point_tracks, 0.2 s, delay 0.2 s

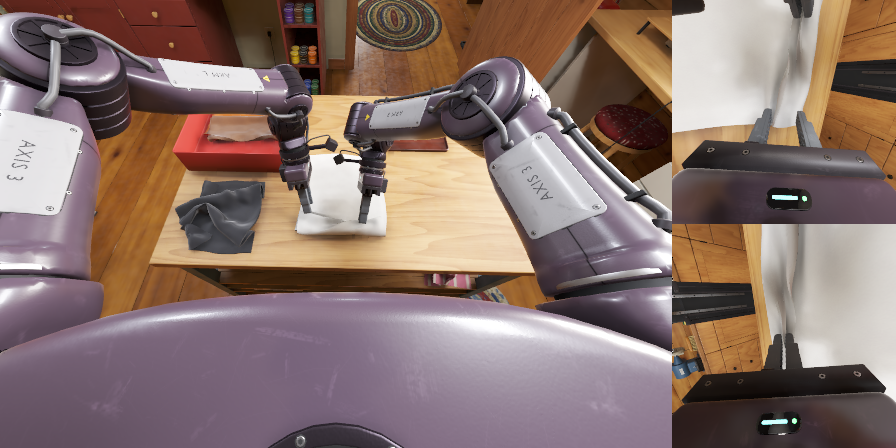R 72 -15 651, -14 95 27, 0 -27 96, 4. L -75 -52 637, 14 80 58, 0 59 -81, 35. Base. Head 0 63. Camera 603, 0 -46 -89
0: (369.7, 172.5, 0.619)
1: (362.3, 218.4, 0.639)
2: (361.3, 216.2, 0.663)
10: (296.1, 160.0, 0.567)
11: (305.8, 208.8, 0.615)
12: (307.7, 197.9, 0.660)
base: (0.000, 0.000, 0.000)
head: (-0.001, 1.100)

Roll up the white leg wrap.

0: (369.6, 172.5, 0.619)
1: (362.2, 218.6, 0.638)
2: (361.1, 216.2, 0.663)
10: (295.4, 169.3, 0.529)
11: (307.0, 215.4, 0.600)
12: (308.6, 200.2, 0.636)
head: (0.000, 1.099)
